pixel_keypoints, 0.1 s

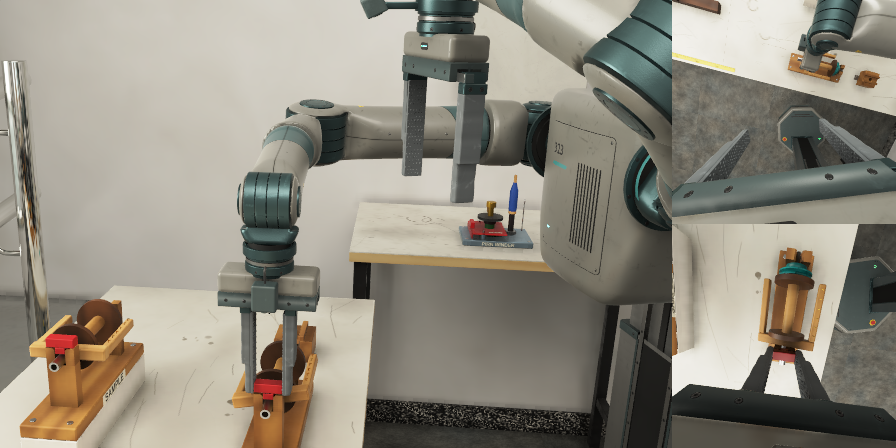R -92 218 999, -3 96 28, 100 5 -7, 39. L 118 -55 862, -3 96 28, -30 -27 91, 128. Base. Camera 1461, 3 -96 -28

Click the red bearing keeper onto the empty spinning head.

R433629505416747504451750505 L604277500573411500626452500 B500500500
